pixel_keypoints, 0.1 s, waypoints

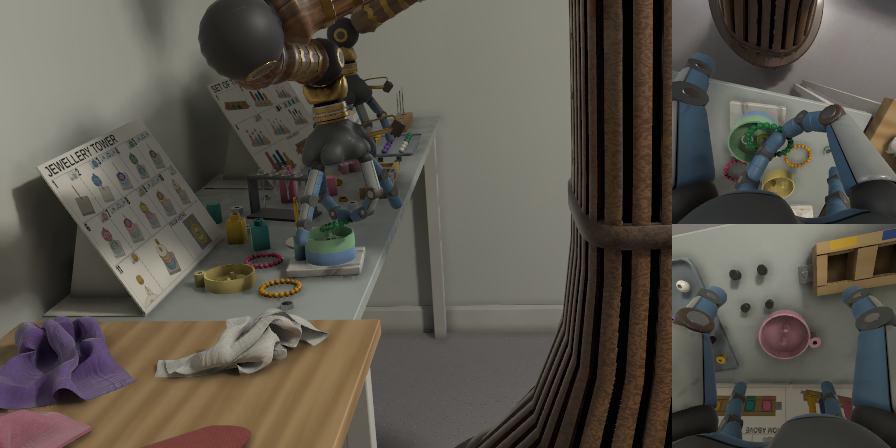R 43 -213 2418, 9 95 29, -90 20 -39, 195, tips 0 -110 179, 111 0 178, 0 109 179, -110 0 179. L 30 -6 1630, 20 96 18, 72 -3 -70, 2, tips 0 11 162, 122 0 174, 0 -11 163, -130 0 170. Base. Camera 566, -9 -95 -29

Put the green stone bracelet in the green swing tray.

R511309500t500500500i500500501m500500500r500500501 L495393511512490511506491509t500498498i500500500m500505497r503500502 B500500500
